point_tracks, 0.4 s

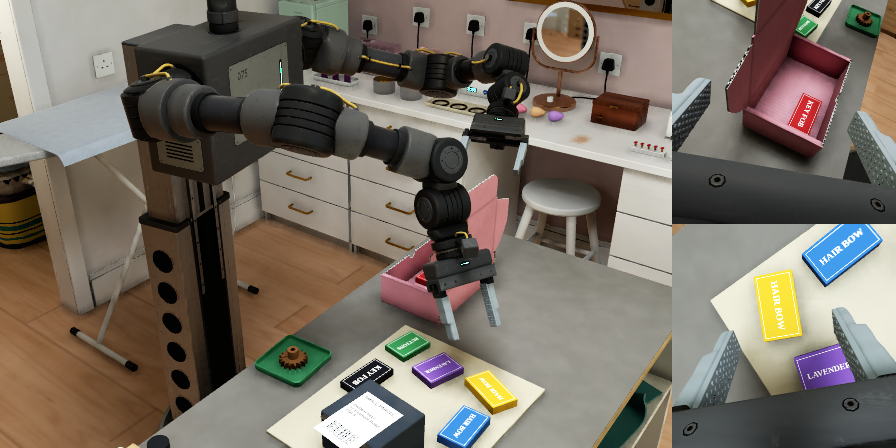R 231 171 1272, 25 97 -3, -90 22 -38, 74. L 324 -126 1618, -31 82 -47, -93 -16 34, 110. Base. Camera 881, -2 -88 -47
0: (454.6, 255.7, 1.276)
1: (495.4, 317.7, 1.291)
2: (449.1, 332.8, 1.254)
10: (499.2, 120.9, 1.674)
11: (457.3, 159.8, 1.640)
12: (518.0, 167.8, 1.595)
base: (0.000, 0.000, 0.000)

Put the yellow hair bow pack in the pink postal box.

0: (466.6, 279.0, 1.286)
1: (508.5, 340.6, 1.295)
2: (461.7, 355.9, 1.262)
10: (499.1, 120.9, 1.674)
11: (457.2, 159.8, 1.640)
12: (517.9, 167.8, 1.595)
